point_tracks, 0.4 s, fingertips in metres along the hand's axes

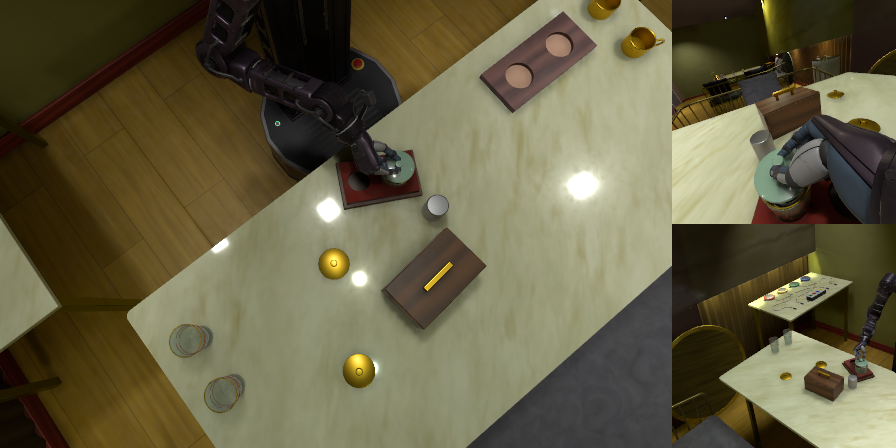R 133 -132 977, 81 12 57, -1 98 -19, 3, tips 13 29 104, 13 51 105, 6 38 53, -9 35 47, -18 35 42. Base. Camera 1043, -1 -19 -98
0: (352.3, 151.0, 0.908)
1: (395.6, 157.6, 0.979)
2: (395.7, 167.7, 0.974)
3 thumb: (0.013, 0.029, 0.104)
4 index: (0.013, 0.051, 0.105)
5 middle: (0.006, 0.038, 0.053)
6 ring: (-0.009, 0.035, 0.047)
7 little: (-0.018, 0.035, 0.042)
base: (0.000, 0.000, 0.000)

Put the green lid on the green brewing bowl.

0: (352.4, 153.2, 0.925)
1: (394.9, 160.1, 0.995)
2: (395.0, 168.8, 0.991)
3 thumb: (0.014, 0.033, 0.103)
4 index: (0.014, 0.047, 0.104)
6 ring: (-0.009, 0.036, 0.047)
7 little: (-0.018, 0.035, 0.043)
